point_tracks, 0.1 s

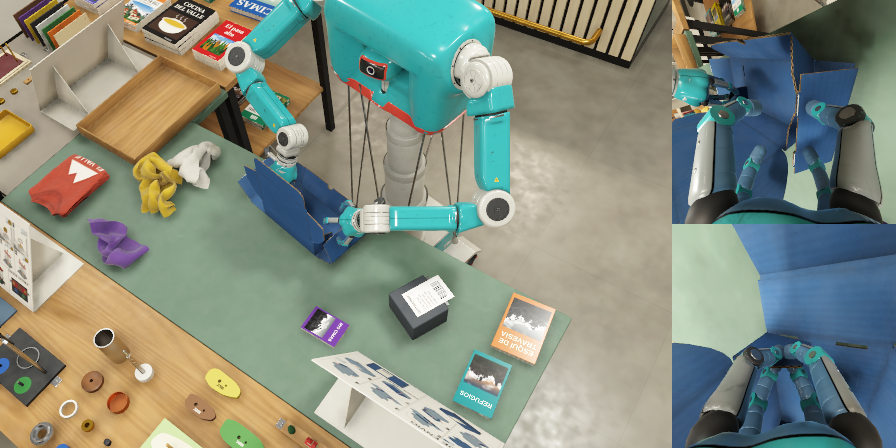R -181 -86 1845, -27 75 60, 96 26 11, 0, tips 0 -6 123, 7 0 122, 0 8 123, -8 0 123. L 14 -1 1688, -41 5 91, 91 12 40, 66, tips 0 40 123, 39 0 123, 0 -40 123, -42 0 123. Base. Camera 1501, -8 -56 -82
0: (284.3, 162.7, 1.772)
1: (272.5, 193.8, 1.844)
2: (279.0, 195.6, 1.846)
3: (0.000, -0.006, 0.123)
4: (0.007, 0.000, 0.122)
5: (0.000, 0.008, 0.123)
6: (-0.008, 0.000, 0.123)
10: (359.1, 220.2, 1.578)
11: (353.8, 224.5, 1.705)
12: (325.9, 220.8, 1.671)
13: (0.000, 0.040, 0.123)
14: (0.039, 0.000, 0.123)
15: (0.000, -0.040, 0.123)
16: (-0.042, 0.000, 0.123)
base: (0.000, 0.000, 0.000)

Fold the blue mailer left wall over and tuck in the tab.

0: (284.6, 165.9, 1.786)
1: (273.6, 196.2, 1.860)
2: (279.9, 197.9, 1.862)
3: (0.000, 0.019, 0.104)
4: (-0.023, -0.001, 0.097)
5: (0.000, -0.024, 0.095)
6: (0.025, -0.001, 0.095)
10: (362.8, 224.8, 1.577)
11: (356.9, 228.2, 1.704)
12: (329.3, 224.6, 1.669)
13: (0.000, 0.039, 0.123)
14: (0.040, 0.000, 0.123)
16: (-0.039, 0.000, 0.123)
